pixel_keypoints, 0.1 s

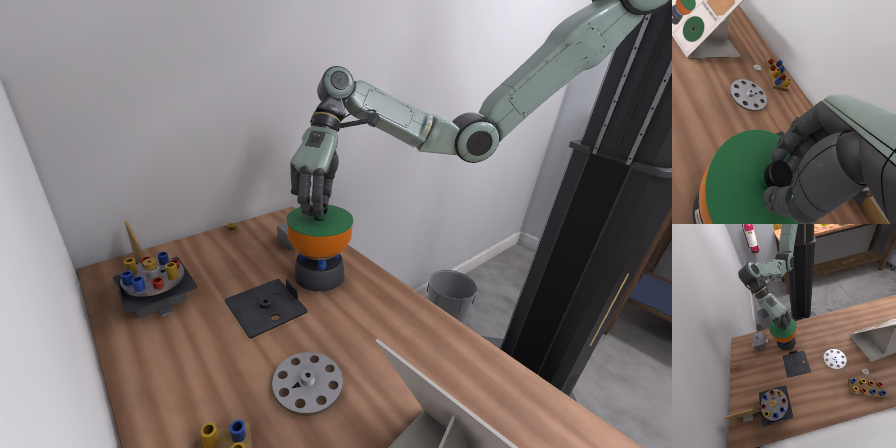R -37 -42 794, -3 88 48, -38 44 -82, 28, tips 20 32 149, 31 80 150, 8 78 150, -14 48 80. Base. Camera 1401, 3 -88 -48

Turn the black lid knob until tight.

R484392500486466492479475509t500505499i500496499m500497499r500500500 B500500500
